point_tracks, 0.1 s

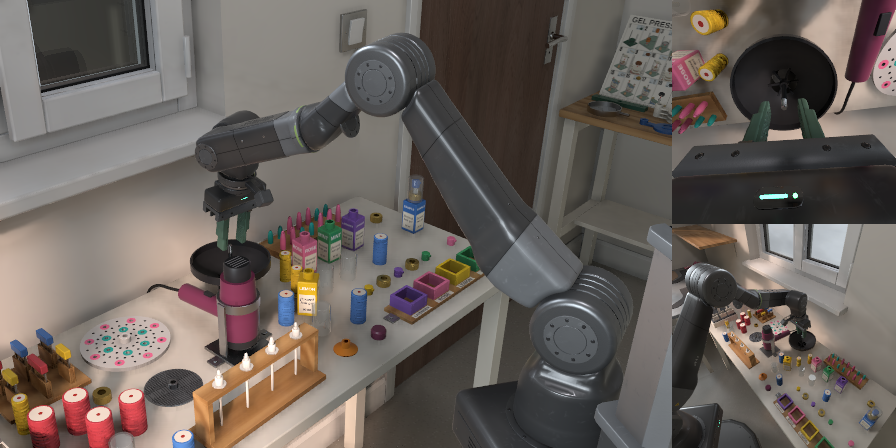R -199 29 1482, -14 82 56, -71 31 -63, 34. Base. Camera 831, 2 -89 -46
0: (235.2, 185.0, 1.415)
1: (242.0, 233.7, 1.499)
2: (219.5, 242.9, 1.465)
base: (0.000, 0.000, 0.000)

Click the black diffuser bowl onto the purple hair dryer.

0: (234.2, 197.6, 1.430)
1: (240.9, 245.1, 1.514)
2: (218.6, 254.4, 1.480)
